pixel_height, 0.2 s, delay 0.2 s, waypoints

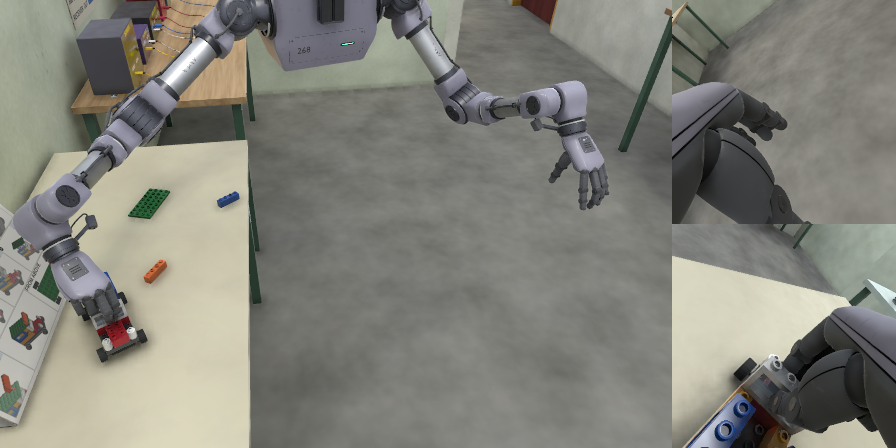R -459 774 688, 8 99 -9, 74 -12 -66, 0, tips 16 44 123, 21 57 124, 5 53 124, -12 43 56, -28 41 51. L 565 712 1019, 0 100 0, -39 0 92, 96, tips 15 12 123, 26 -105 124, 5 -106 125, -16 -106 122, -40 -102 103. Base. Camera 846, 0 62 78, 100 0 0

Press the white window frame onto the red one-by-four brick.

R108311069500502500500t501507497i500497499m500496498r500499500l500500500 L568190134500500500500 B500500500
